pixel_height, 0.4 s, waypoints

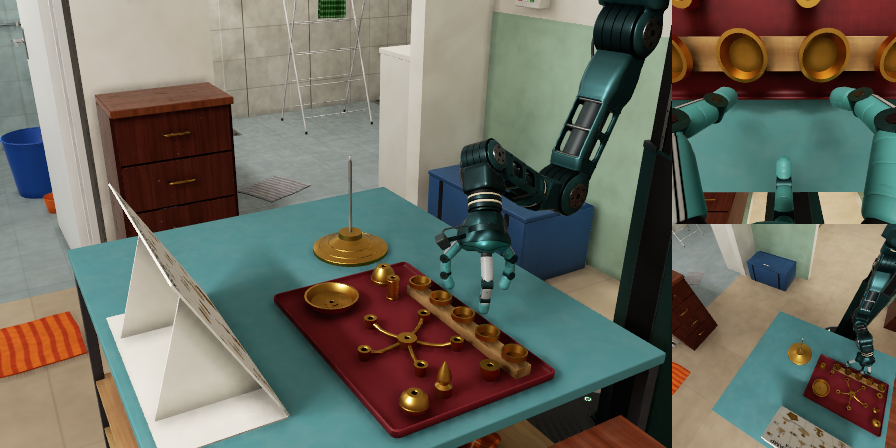R 259 624 1113, 0 100 0, 5 0 100, 99, tips 0 -58 152, 50 29 152, -50 29 152. Base. Camera 677, 0 40 92, 100 1 0

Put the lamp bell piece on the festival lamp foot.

R478303022500500500501t500500500i500500500m500500500 B500500500
